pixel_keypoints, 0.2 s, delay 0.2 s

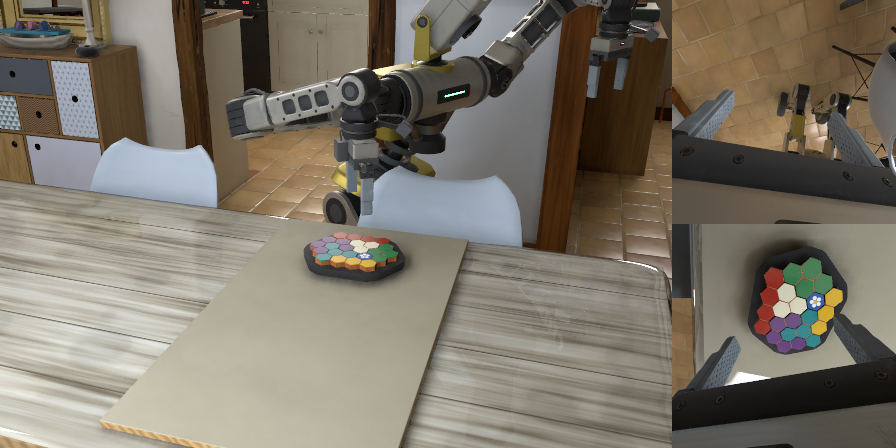R 44 -52 1358, 1 92 40, 20 39 -90, 110. L 639 -322 1695, 1 91 40, -75 27 -60, 110. Base. Camera 645, -1 -91 -40

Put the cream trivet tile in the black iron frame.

R523340499515416499531450499 L774219500
